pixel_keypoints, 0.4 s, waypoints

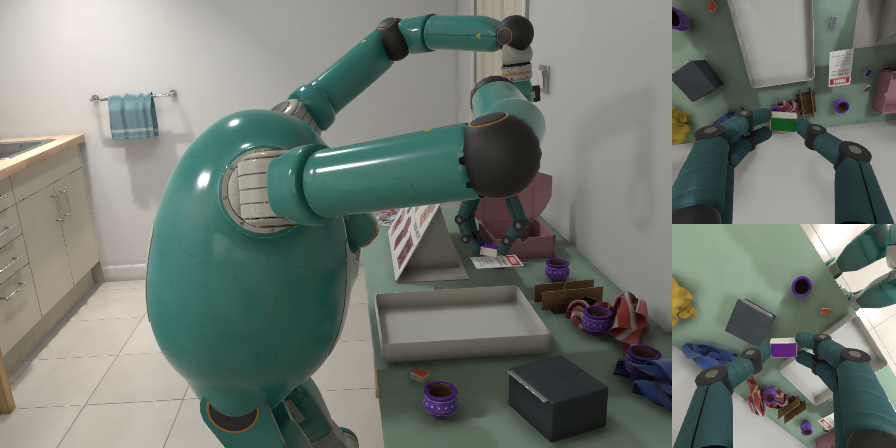R 254 33 1024, 4 96 27, -79 -13 60, 25, tips 0 -22 145, 12 20 147, -12 20 147. L 378 -145 1274, 14 95 28, 20 -31 93, 25, tips 0 21 145, 12 -22 146, -12 -21 146. Base. Camera 660, -7 -95 -30

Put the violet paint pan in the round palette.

R654421501660531505644526497t500510497i500492498m500492498 L679305501682391495683395506t500490496i500507498m500508497 B483544526
